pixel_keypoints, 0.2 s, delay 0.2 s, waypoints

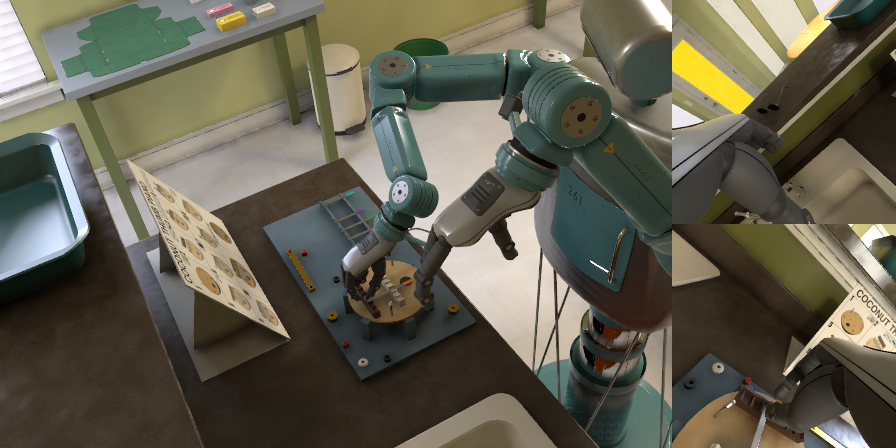R 54 133 1358, 5 75 66, -94 25 -21, 2, tips 15 34 125, 16 60 125, 6 42 71. L 150 55 812, 13 72 68, 89 -39 24, 96, tips 15 12 123, 21 -106 124, 4 -106 125. Base. Camera 1137, -13 -72 -68

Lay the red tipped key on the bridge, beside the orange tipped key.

R522508493531574494518580493t500499500i500501500m500501501 L629452501670539501585600501 B500500500
